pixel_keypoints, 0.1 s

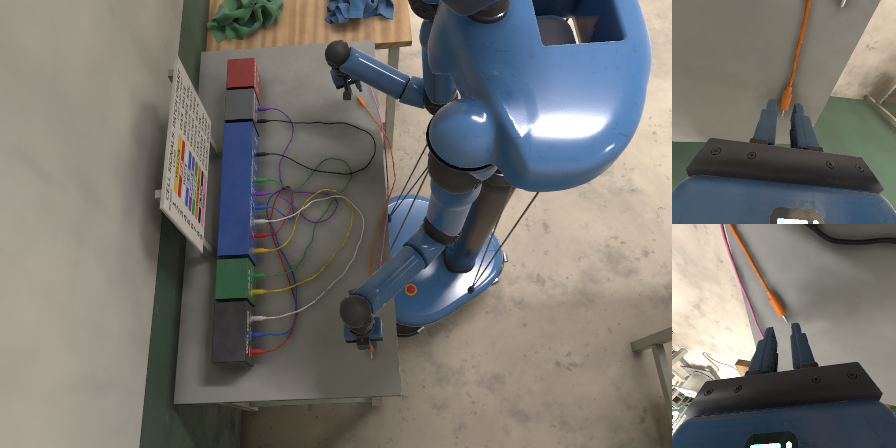R 61 -442 1735, 25 20 95, -94 30 18, 22. L 88 320 1433, 19 52 84, 98 -10 -16, 23. Base. Camera 2343, -6 -38 -92

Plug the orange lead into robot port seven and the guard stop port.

R510276499525296499512305499 L525653506539675506523677506
